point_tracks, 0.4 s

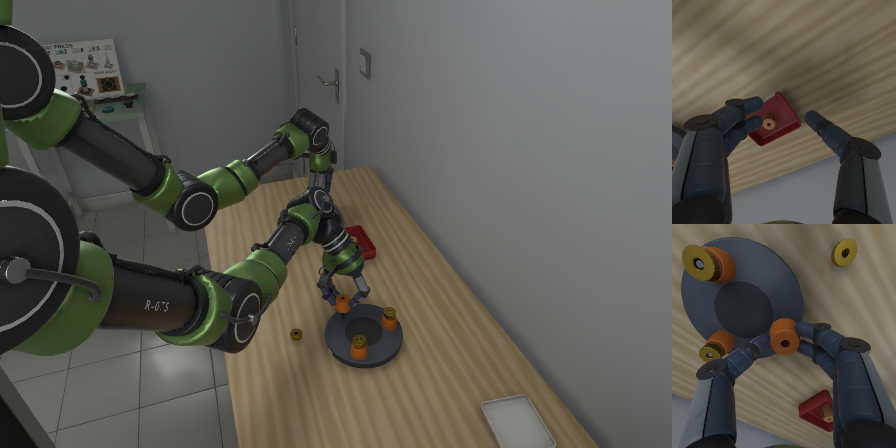R 17 168 1032, 2 82 58, -91 -23 34, 25, tips 0 -22 145, 12 20 147, -12 20 146. L -36 -83 1272, 2 81 58, 34 -55 76, 45, tips 0 32 145, 12 -31 146, -12 -31 147. Base. Camera 817, -2 -81 -58
0: (342.0, 256.6, 0.963)
1: (351.6, 300.8, 1.025)
2: (333.3, 295.2, 1.040)
3: (0.000, -0.022, 0.145)
4: (0.012, 0.020, 0.147)
5: (-0.012, 0.020, 0.146)
10: (320.3, 153.6, 1.202)
11: (326.2, 186.9, 1.297)
12: (317.7, 198.9, 1.247)
13: (0.000, 0.032, 0.145)
14: (0.012, -0.031, 0.146)
15: (-0.012, -0.031, 0.147)
base: (0.000, 0.000, 0.000)

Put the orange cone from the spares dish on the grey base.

0: (342.3, 261.5, 0.971)
1: (348.7, 304.1, 1.036)
2: (336.6, 300.3, 1.046)
3: (0.000, -0.013, 0.142)
4: (0.012, 0.011, 0.144)
5: (-0.012, 0.015, 0.145)
13: (0.000, 0.031, 0.145)
14: (0.012, -0.030, 0.146)
